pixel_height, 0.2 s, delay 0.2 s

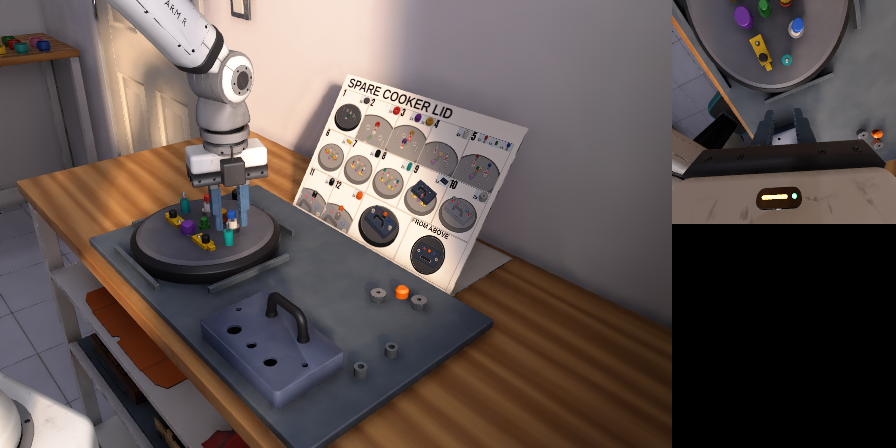R -151 421 767, -1 100 1, 91 0 41, 28. Base. Camera 557, 1 48 87, 100 -3 0

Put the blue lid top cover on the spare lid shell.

R264251136499472499500 B500500500
